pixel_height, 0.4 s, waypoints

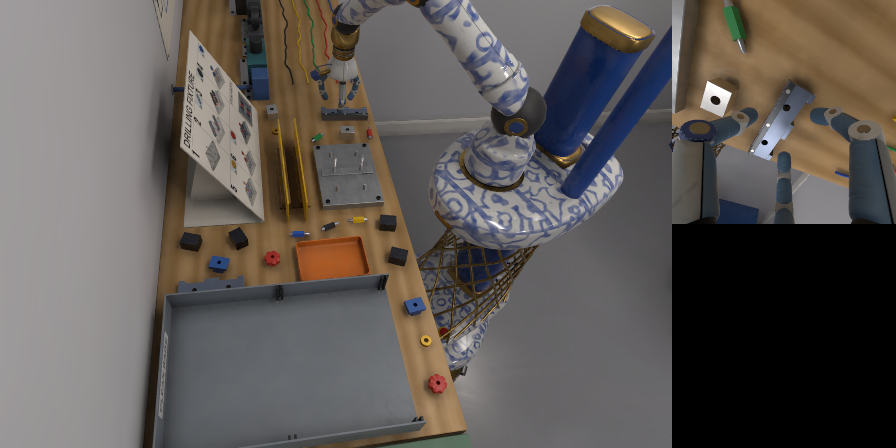R 72 855 1112, 0 100 -1, -10 1 100, 67, tips 0 -42 146, 36 21 147, -36 21 147. Base. Camera 910, 6 79 61, 100 -7 0

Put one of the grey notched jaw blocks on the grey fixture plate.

R344105027501499500501t500500500i500500500m500500500
